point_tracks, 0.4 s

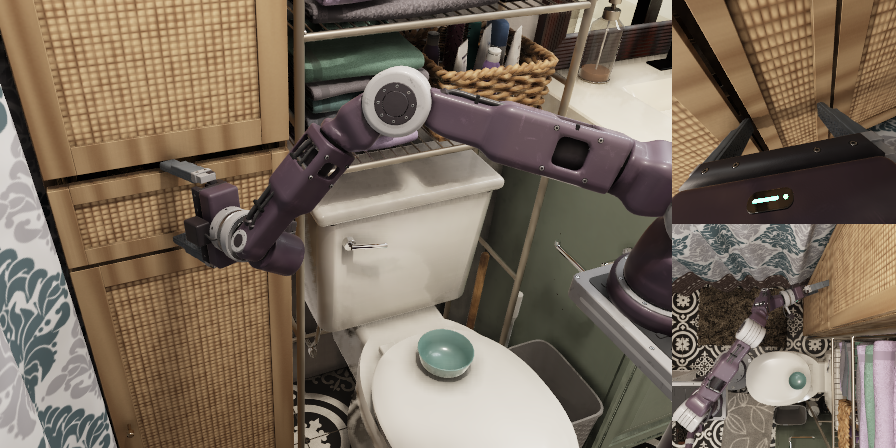R -243 -31 991, -67 -26 70, 6 91 40, 110. Camera 1106, 3 -80 -60
0: (218.8, 223.0, 0.907)
1: (169.3, 162.1, 0.965)
2: (182.9, 240.9, 1.017)

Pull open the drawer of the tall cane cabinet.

0: (217.1, 219.2, 0.918)
1: (168.4, 161.2, 0.979)
2: (182.3, 240.1, 1.027)
